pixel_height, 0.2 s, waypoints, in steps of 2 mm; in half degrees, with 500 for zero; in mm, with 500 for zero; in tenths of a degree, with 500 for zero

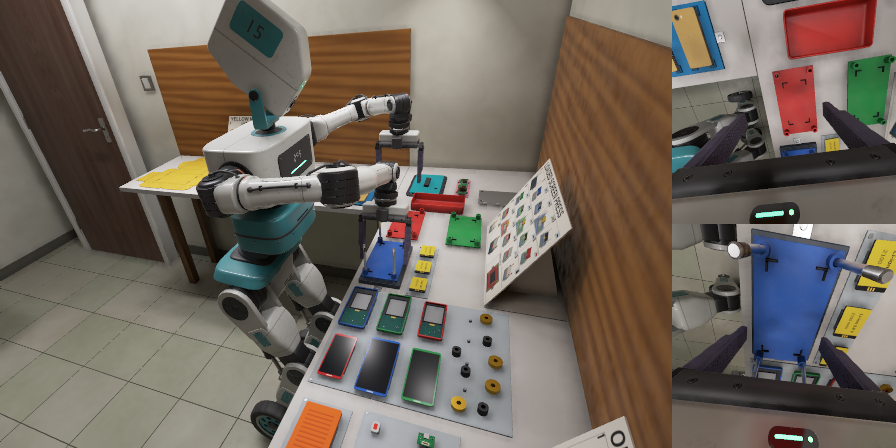R 86 662 921, -8 96 -25, 94 -1 -35, 122. L 178 537 1220, 0 100 0, 94 0 -35, 128. Base. Camera 1516, -5 50 86, 100 9 0

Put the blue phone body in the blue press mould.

R382244449501500501500 L398177490500502499500 B500500500
